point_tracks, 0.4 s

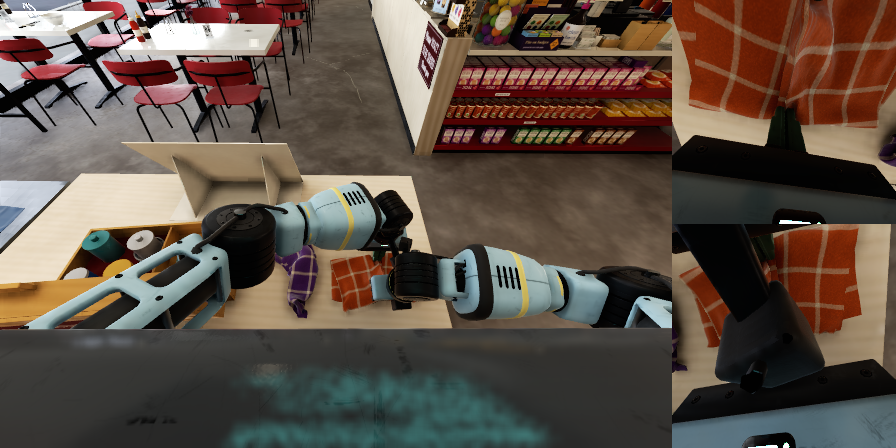R 128 169 601, -3 39 92, 100 -5 5, 3. L 117 92 694, 0 57 82, -100 -1 1, 2. Base. Head 0 52. Camera 623, 0 -62 -78
0: (400.6, 284.3, 0.490)
1: (382.6, 292.3, 0.600)
2: (391.7, 291.6, 0.601)
10: (383.3, 232.8, 0.595)
11: (372.7, 255.4, 0.694)
12: (380.3, 255.4, 0.694)
base: (0.000, 0.000, 0.000)
head: (-0.002, 0.899)

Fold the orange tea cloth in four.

0: (400.6, 284.7, 0.492)
1: (382.1, 293.0, 0.602)
2: (392.4, 292.3, 0.603)
10: (382.8, 236.0, 0.602)
11: (372.6, 257.6, 0.702)
12: (379.7, 257.6, 0.702)
head: (-0.004, 0.899)
